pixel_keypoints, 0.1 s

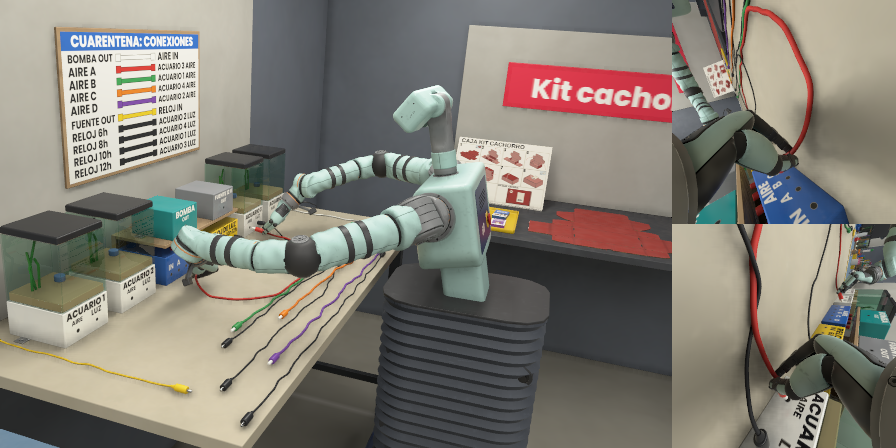R -234 23 2057, -62 56 55, -36 42 -83, 0, tips 13 31 104, 14 48 105, 5 38 54. L -371 137 1642, -60 43 68, -76 -3 -65, 0, tips 12 -31 104, 13 -47 106, 6 -38 54. Base. Camera 1501, 7 -95 -30

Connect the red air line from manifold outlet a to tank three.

R449478499t500505499i501495498m500500500 L381549500t501493498i501507498m500500500 B500500500
